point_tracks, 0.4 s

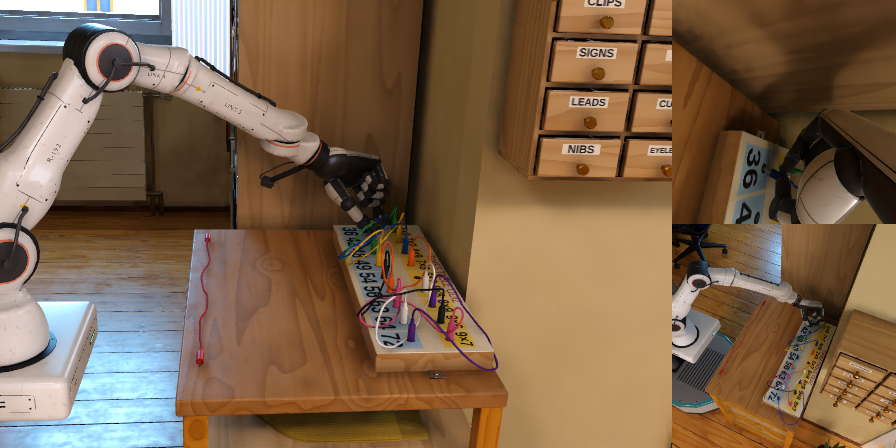R 88 2 1726, 56 83 -3, 47 -29 83, 0, tips 25 53 155, 26 79 157, 9 64 89, -14 61 79, -32 60 72. Base. Camera 1438, 5 -94 -35
0: (344.8, 177.6, 1.730)
1: (374.4, 225.5, 1.718)
2: (378.4, 222.7, 1.734)
3: (0.025, 0.053, 0.155)
4: (0.026, 0.079, 0.157)
5: (0.009, 0.064, 0.089)
6: (-0.014, 0.061, 0.079)
7: (-0.032, 0.060, 0.072)
base: (0.000, 0.000, 0.000)

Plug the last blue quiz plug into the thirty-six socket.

0: (339.0, 176.1, 1.734)
1: (368.5, 223.7, 1.722)
2: (372.6, 221.0, 1.738)
3: (0.026, 0.060, 0.152)
4: (0.027, 0.073, 0.154)
6: (-0.015, 0.062, 0.079)
7: (-0.031, 0.060, 0.072)
